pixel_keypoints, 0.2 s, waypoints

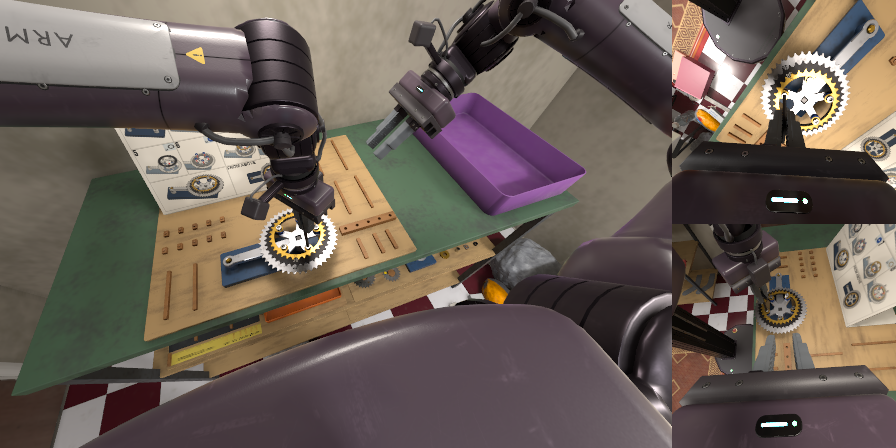R 78 -146 421, -67 59 45, -33 -78 53, 24. L -59 1 446, 0 56 83, -81 -48 33, 5. Base. Camera 1388, 0 -56 -83

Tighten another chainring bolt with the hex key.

R595302501545394501536373501 L462435503467496501473505503 B500500500
